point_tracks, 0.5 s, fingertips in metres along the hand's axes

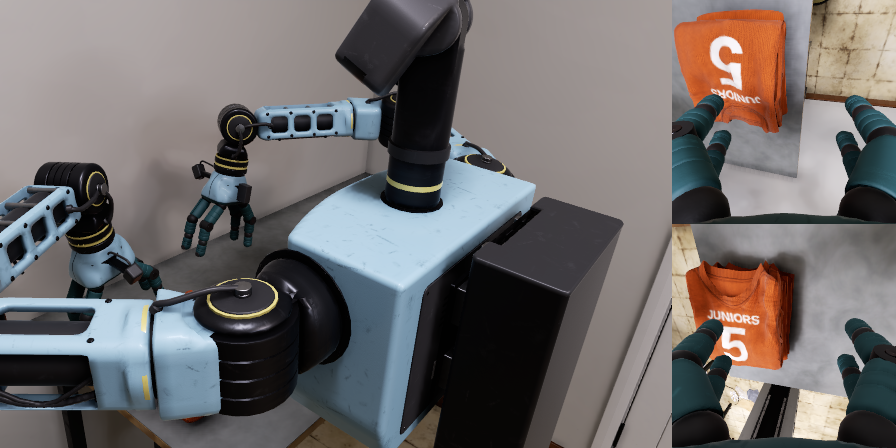R -219 32 1083, -21 94 28, 57 -11 81, 103, tips 19 -60 132, 19 60 131, -19 60 132, -19 -59 131. L -324 129 874, 6 79 60, -61 51 -61, 103, tips 19 60 131, 19 -59 131, -19 -59 131, -19 59 131. Base. Camera 747, 8 -89 -45
0: (227.6, 178.3, 1.050)
1: (192.0, 244.8, 1.033)
2: (240.8, 235.8, 1.133)
3 thumb: (0.019, -0.060, 0.132)
4 index: (0.019, 0.060, 0.131)
5 middle: (-0.019, 0.060, 0.132)
6 ring: (-0.019, -0.059, 0.131)
10: (95.5, 247.6, 0.802)
11: (84.4, 334.4, 0.837)
12: (152.4, 285.4, 0.912)
13 thumb: (0.019, 0.060, 0.131)
14 index: (0.019, -0.059, 0.131)
15 middle: (-0.019, -0.059, 0.131)
16 ring: (-0.019, 0.059, 0.131)
base: (0.000, 0.000, 0.000)

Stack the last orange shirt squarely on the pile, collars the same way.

0: (229.3, 169.7, 1.042)
1: (191.1, 236.5, 1.020)
2: (243.3, 228.6, 1.127)
3 thumb: (0.019, -0.066, 0.132)
4 index: (0.019, 0.066, 0.131)
5 middle: (-0.019, 0.065, 0.132)
6 ring: (-0.019, -0.066, 0.131)
10: (105.5, 243.8, 0.779)
11: (92.7, 334.9, 0.813)
12: (165.9, 280.3, 0.892)
13 thumb: (0.019, 0.066, 0.131)
14 index: (0.019, -0.067, 0.131)
15 middle: (-0.019, -0.065, 0.131)
16 ring: (-0.019, 0.067, 0.131)
